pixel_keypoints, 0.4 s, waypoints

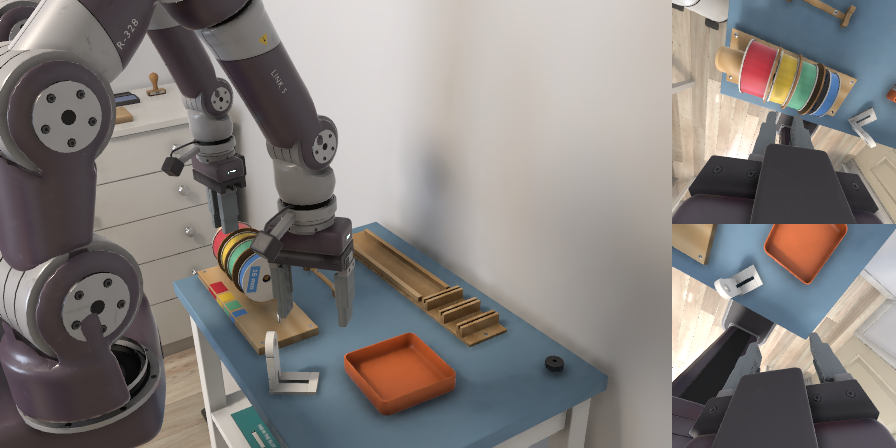R -27 107 865, 5 90 43, 95 10 -31, 70. L -192 -3 1187, 6 90 43, 62 31 -72, 23. Base. Camera 681, -5 -90 -44

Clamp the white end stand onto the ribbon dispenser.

R468509548441638521508621570 L346386534363485536348476531 B500500500
